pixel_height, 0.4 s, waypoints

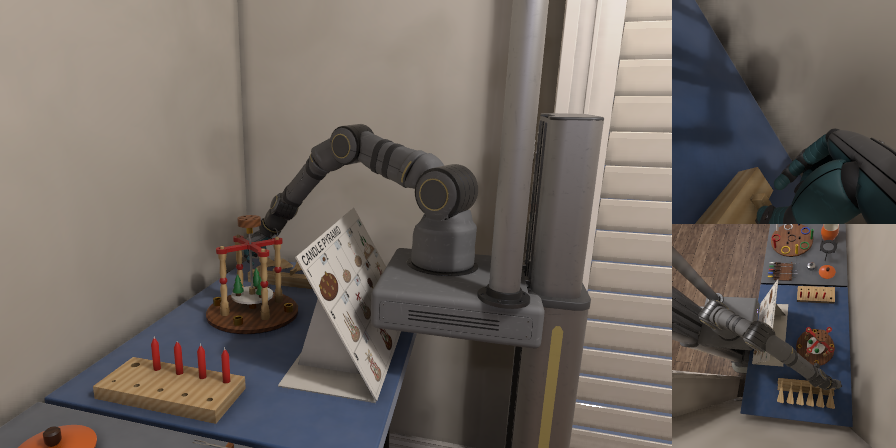R -234 480 1405, 7 97 23, -96 0 28, 10, tips 13 23 104, 13 56 105, 5 37 62. Base. Camera 537, 0 25 97, 100 0 0

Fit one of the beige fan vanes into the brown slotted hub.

R257265047500500500499t500500500i500501500m500500499 B500500500
